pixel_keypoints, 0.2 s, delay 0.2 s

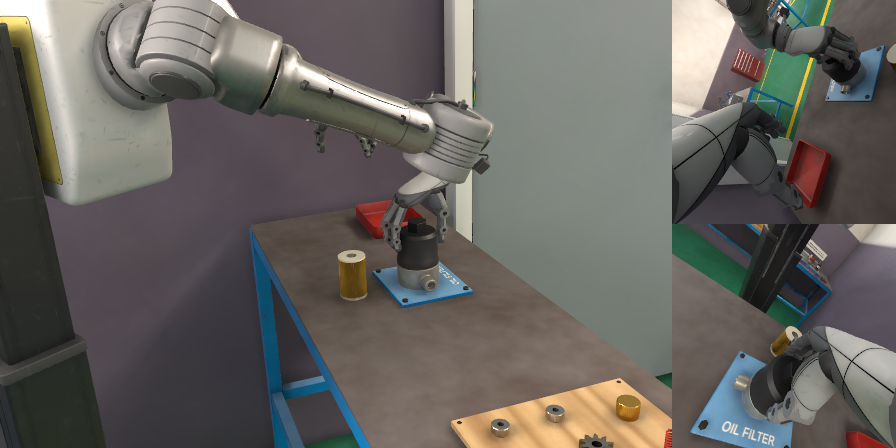R 164 32 1371, 7 93 36, -99 12 -12, 74, tips 11 7 134, 25 95 136, 6 99 135, -12 94 132. L 18 -167 1550, 16 73 67, -96 -4 27, 94, tips 10 4 134, 25 -106 136, 6 -107 135, -11 -107 131. Base. Camera 624, -6 -93 -35

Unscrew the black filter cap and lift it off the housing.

R580434501595512512567529488t502546490i498476498m500487499r500495500 L498320500483387500532388500t500500500i500500500m500500500r500499500 B500500500
